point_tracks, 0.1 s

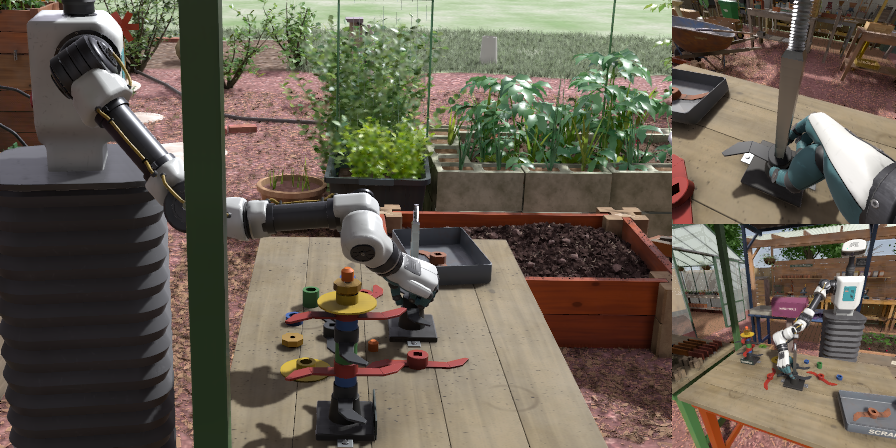R 147 144 1897, -2 67 75, 100 1 2, 21, tips 16 22 124, 15 70 125, 7 45 63, -10 43 56, -22 42 51. Base. Camera 788, 1 -95 -31
0: (417.6, 258.4, 1.808)
1: (401.7, 298.8, 1.897)
2: (423.2, 299.0, 1.898)
3: (0.016, 0.022, 0.124)
4: (0.015, 0.070, 0.125)
5: (0.007, 0.045, 0.063)
6: (-0.010, 0.043, 0.056)
7: (-0.022, 0.042, 0.051)
base: (0.000, 0.000, 0.000)

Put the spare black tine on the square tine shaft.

0: (417.6, 258.3, 1.808)
1: (400.2, 298.7, 1.897)
2: (424.8, 298.9, 1.898)
3: (0.016, 0.017, 0.124)
4: (0.015, 0.076, 0.125)
5: (0.007, 0.044, 0.063)
6: (-0.010, 0.042, 0.057)
7: (-0.021, 0.041, 0.051)
